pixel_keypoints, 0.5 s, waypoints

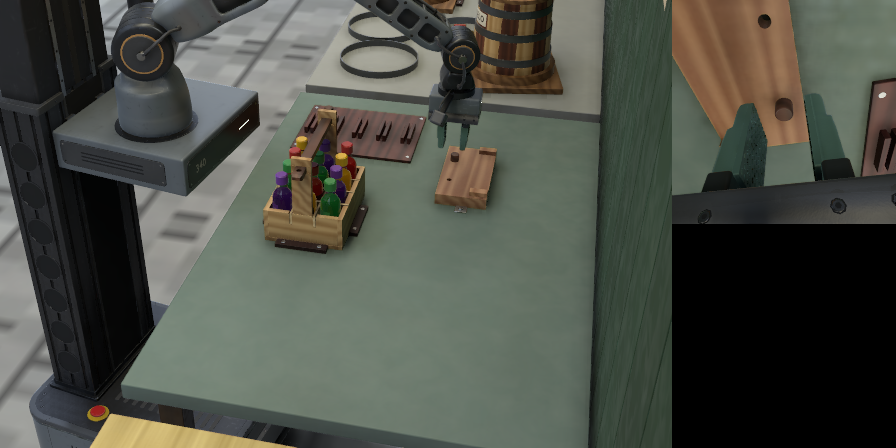R 228 -165 1864, 0 83 56, -97 -13 20, 31. Base. Camera 993, -1 -83 -56

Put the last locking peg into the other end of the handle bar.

R621298507630383507604379507 B500500500
